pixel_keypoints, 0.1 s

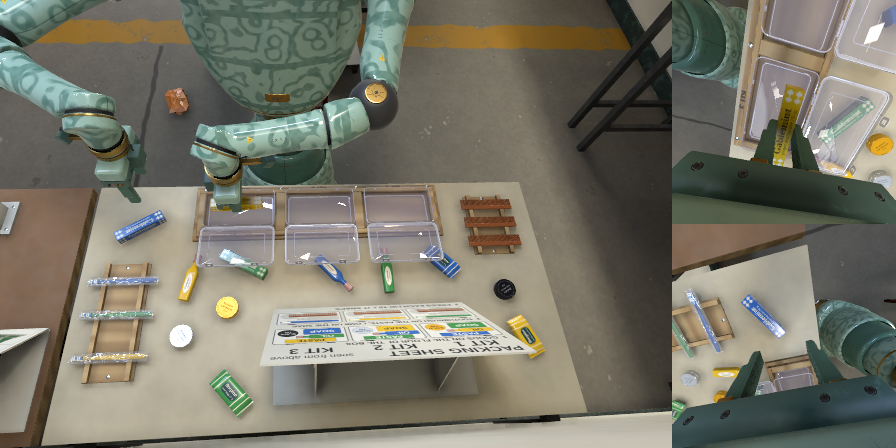R -418 -85 857, -6 45 89, -6 -89 45, 60. L -221 -49 904, -6 42 91, 9 91 -41, 20. Base. Camera 883, 6 -45 -89

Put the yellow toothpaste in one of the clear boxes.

R277386500298463500305415500 L390421508399475507400458503 B500500500
